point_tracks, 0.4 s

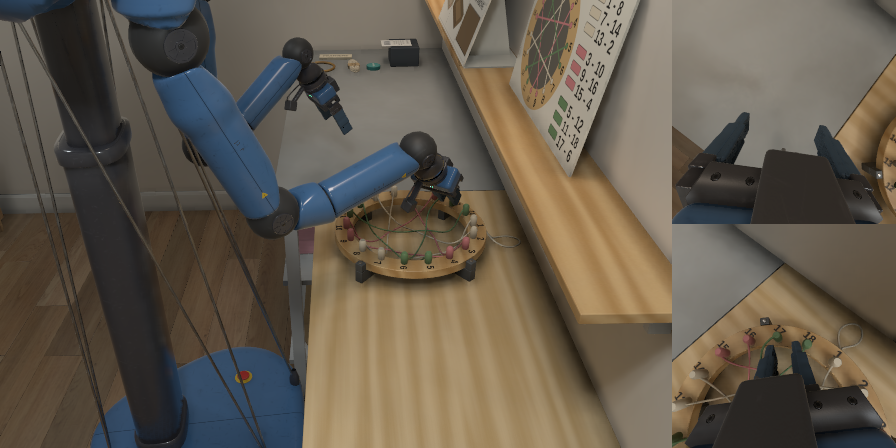R 255 -63 1460, 42 36 83, 80 28 -53, 23. L 1 -272 1704, 42 61 67, 47 48 -74, 94. Base. Camera 1578, -2 -85 -53
0: (432.5, 172.2, 1.360)
1: (439.9, 192.6, 1.471)
2: (456.9, 197.5, 1.448)
10: (315.6, 85.1, 1.624)
11: (346.0, 127.8, 1.662)
12: (325.5, 111.9, 1.746)
base: (0.000, 0.000, 0.000)

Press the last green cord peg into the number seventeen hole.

0: (446.8, 183.1, 1.253)
1: (459.4, 206.4, 1.356)
2: (468.0, 208.8, 1.346)
10: (315.6, 85.1, 1.623)
11: (346.0, 127.8, 1.662)
12: (325.4, 111.8, 1.746)
